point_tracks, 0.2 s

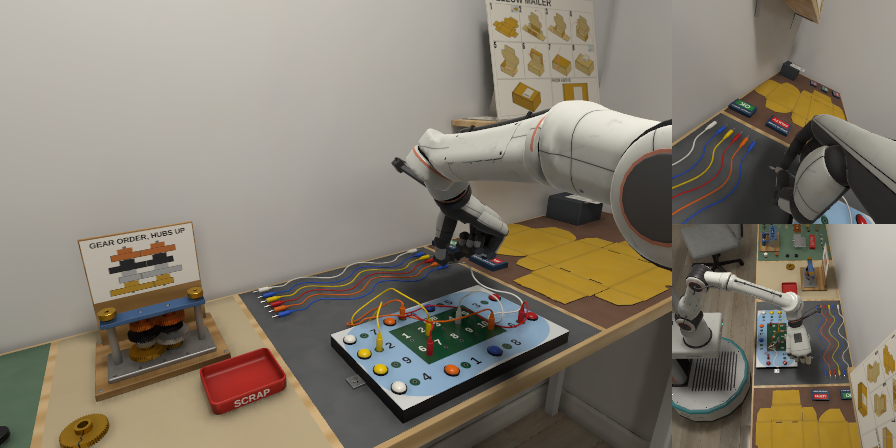R 252 84 867, -8 87 49, 87 -18 46, 0, tips 25 53 155, 26 77 157, 9 63 93, -14 59 83, -31 58 75. Base. Camera 419, -3 -95 -31
0: (466.5, 212.7, 0.808)
1: (449.4, 263.2, 0.862)
2: (456.3, 261.1, 0.871)
3: (0.025, 0.053, 0.155)
4: (0.026, 0.077, 0.157)
5: (0.009, 0.063, 0.093)
6: (-0.014, 0.059, 0.083)
7: (-0.031, 0.058, 0.075)
base: (0.000, 0.000, 0.000)

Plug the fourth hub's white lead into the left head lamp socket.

0: (460.9, 206.2, 0.782)
1: (448.2, 262.3, 0.824)
2: (454.6, 259.8, 0.835)
3: (0.026, 0.058, 0.153)
4: (0.027, 0.072, 0.154)
5: (0.009, 0.064, 0.090)
6: (-0.014, 0.060, 0.080)
7: (-0.031, 0.059, 0.074)
